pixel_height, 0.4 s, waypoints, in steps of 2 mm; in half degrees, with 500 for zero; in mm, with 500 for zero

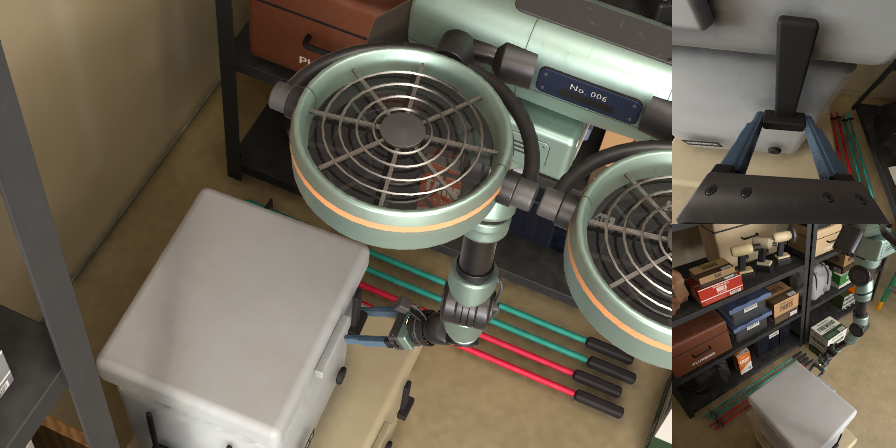R 109 1916 1122, -78 53 33, 39 0 92, 57. Camera 2627, 3 81 58, 100 -3 0

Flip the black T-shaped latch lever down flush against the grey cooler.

R353324354502500506490
